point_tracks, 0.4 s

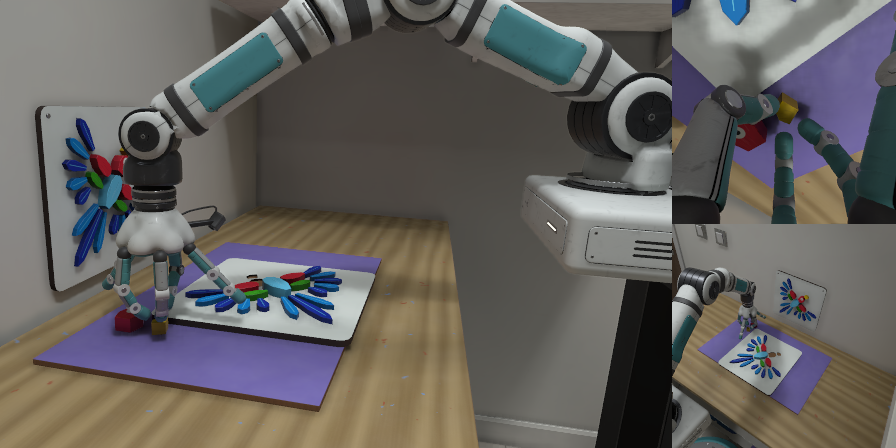R -262 122 747, -4 97 23, -20 22 -96, 26, tips 0 -21 146, 112 -36 130, 13 17 147, -13 17 147, -109 -36 133. Base. Camera 350, 5 -97 -23
0: (154.8, 226.6, 0.719)
1: (166.4, 299.5, 0.769)
2: (149.7, 311.2, 0.725)
3: (0.000, -0.021, 0.146)
4: (0.112, -0.036, 0.130)
5: (0.013, 0.017, 0.147)
6: (-0.013, 0.017, 0.147)
7: (-0.109, -0.036, 0.133)
base: (0.000, 0.000, 0.000)

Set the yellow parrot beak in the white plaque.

0: (154.2, 227.8, 0.719)
1: (165.4, 300.7, 0.768)
2: (148.5, 312.3, 0.724)
3: (0.000, -0.020, 0.146)
4: (0.113, -0.036, 0.129)
5: (0.012, 0.017, 0.147)
6: (-0.012, 0.017, 0.147)
7: (-0.113, -0.037, 0.129)
